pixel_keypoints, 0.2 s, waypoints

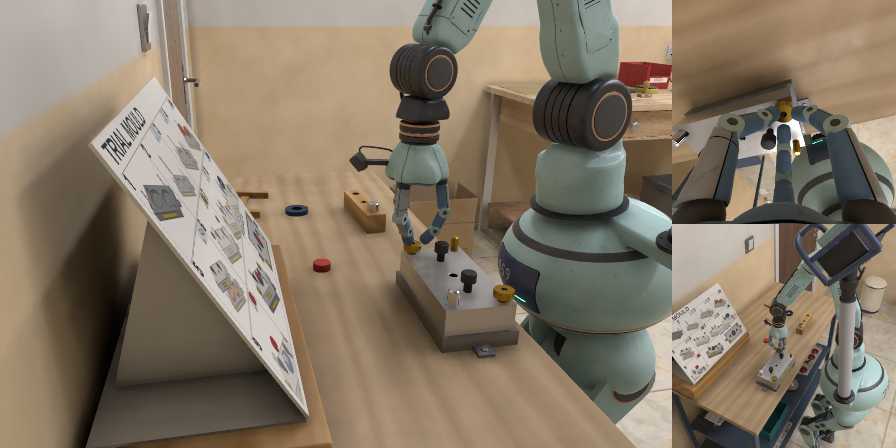R 123 15 890, -1 93 36, 58 -29 76, 17, tips 0 -14 147, 14 10 148, -16 9 149. Base. Camera 428, 0 -93 -36

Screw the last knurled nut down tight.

R581403499580518499572507500t500500499i498497498m503498498 B500500500
